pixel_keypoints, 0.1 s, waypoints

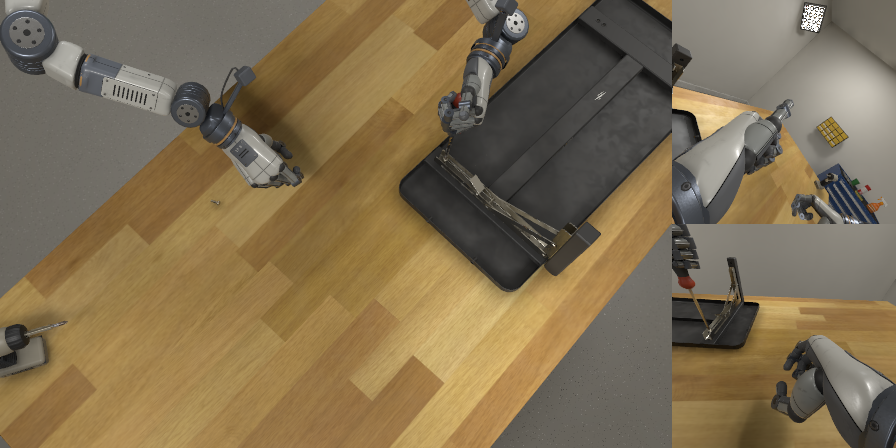R -75 -109 1211, 54 7 84, 47 80 -37, 9, tips 18 30 106, 18 64 108, 6 43 74, -10 40 66, -22 39 59. L 142 -173 1054, -93 36 -7, -36 -87 34, 0, tips 66 -95 80, 22 -36 65, 5 -33 66, -12 -32 66, -28 -38 70. Camera 1205, -3 -33 -94

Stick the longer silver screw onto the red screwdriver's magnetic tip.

R416395500454400501463421499t500500500i500500500m500500499r500500500l500500500 L658297498586328498592343498t498499500i500497494m500496493r501498496l500499499
